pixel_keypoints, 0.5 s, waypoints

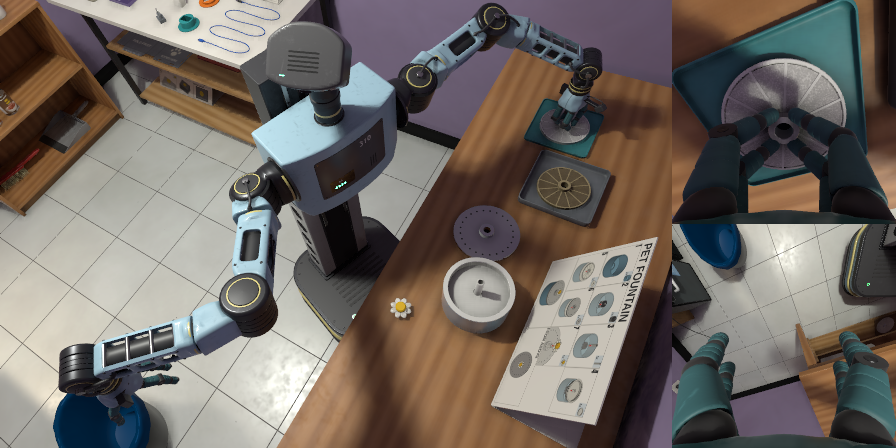R -411 361 997, 14 50 85, 78 -58 22, 112, tips 19 -66 131, 19 66 131, -19 66 131, -19 -66 131. L 711 -316 1446, 14 51 85, -78 59 -23, 9, tips 19 12 131, 19 -13 131, -19 -12 130, -19 12 130. Base. Camera 1201, -14 -51 -85

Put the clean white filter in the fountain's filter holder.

R277732500 L734310451721357455725353454t499493498i500510496m500508497r500491496 B500500500
